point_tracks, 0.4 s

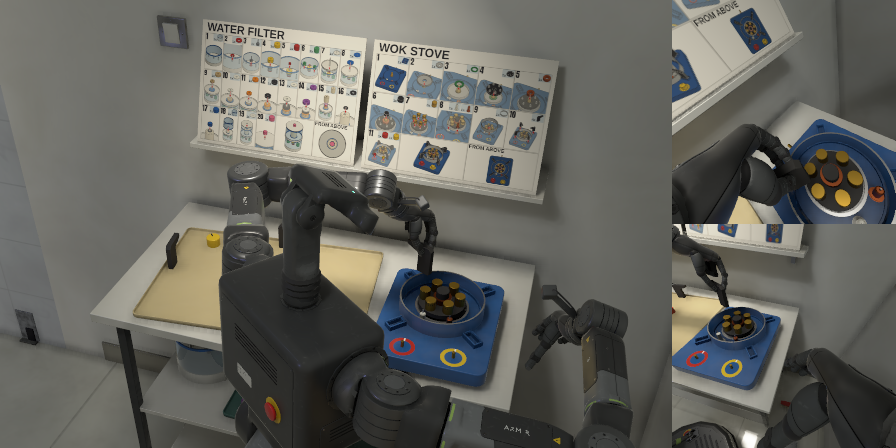R 406 254 1615, -50 67 56, 36 -42 83, 96, tips 15 -12 123, 21 106 124, 4 106 125, -13 107 122, -28 104 102. L 212 59 1898, 17 90 40, -67 40 -63, 9, tips 15 -35 124, 23 -59 125, 6 -59 125, -10 -43 56, -22 -42 51. Base. Camera 1309, 0 -83 -56
0: (572.8, 311.6, 1.548)
1: (529.3, 363.2, 1.567)
2: (538.1, 331.8, 1.663)
3: (0.015, -0.012, 0.123)
4: (0.021, 0.106, 0.124)
5: (0.004, 0.106, 0.125)
6: (-0.013, 0.107, 0.122)
7: (-0.028, 0.104, 0.102)
10: (416.9, 201.8, 1.850)
11: (419.7, 249.9, 1.889)
12: (426.9, 244.8, 1.907)
13: (0.015, -0.035, 0.124)
14: (0.023, -0.059, 0.125)
15: (0.006, -0.059, 0.125)
16: (-0.010, -0.043, 0.056)
17: (-0.022, -0.042, 0.051)
base: (0.000, 0.000, 0.000)

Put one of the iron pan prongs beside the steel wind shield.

0: (572.8, 311.9, 1.548)
1: (529.3, 363.5, 1.566)
2: (538.1, 332.1, 1.663)
10: (433.2, 203.0, 1.847)
11: (439.8, 248.8, 1.894)
12: (442.2, 244.4, 1.909)
13: (0.016, -0.053, 0.117)
14: (0.022, -0.050, 0.121)
15: (0.006, -0.049, 0.121)
